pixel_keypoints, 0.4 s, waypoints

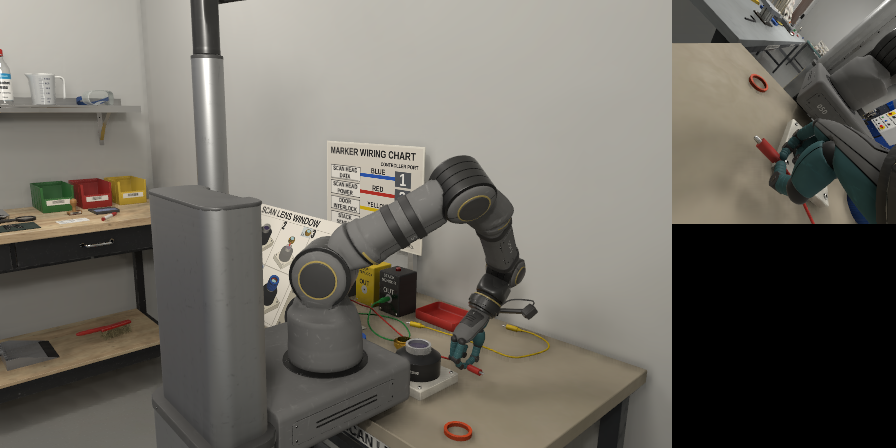R 256 286 1058, -4 98 22, -84 8 -53, 0, tips 15 31 90, 17 45 92, 5 37 59. Base. Camera 531, 0 -98 -21

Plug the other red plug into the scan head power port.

R632623498630706498623709498t501509495i501491494m500500496 B500500500
